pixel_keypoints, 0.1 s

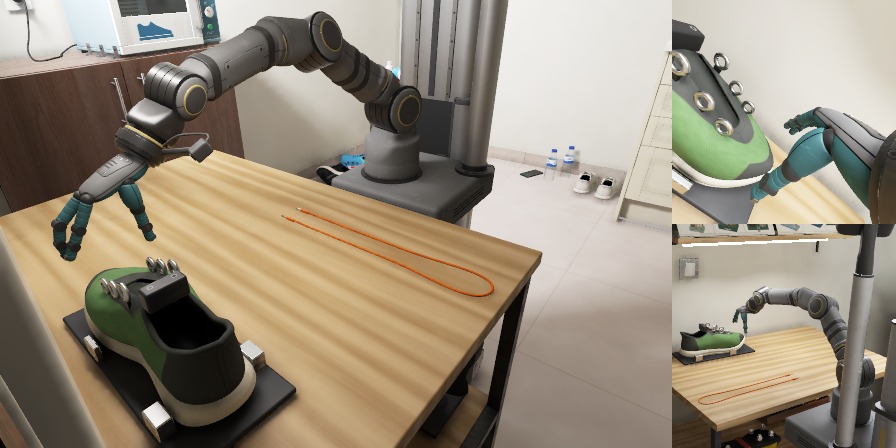R -291 24 558, -7 94 34, -69 20 -70, 81, tips 13 -10 103, 18 89 104, 3 90 105. Base. Camera 1193, -4 -87 -48

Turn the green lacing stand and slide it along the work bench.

R260395489309519495227549490t500500500 B500500500
